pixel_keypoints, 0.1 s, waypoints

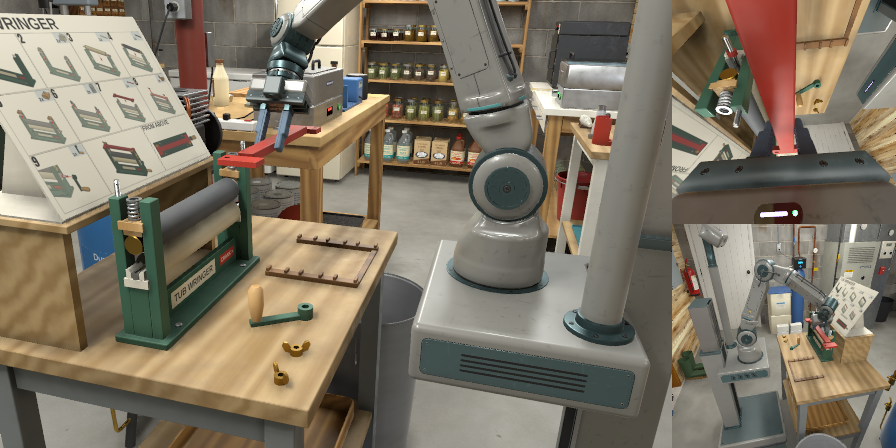R -121 -146 1013, -18 95 -24, 96 11 -25, 28. Base. Camera 461, 2 -94 -34

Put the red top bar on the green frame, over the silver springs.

R430276468407365466426368468 B500500500
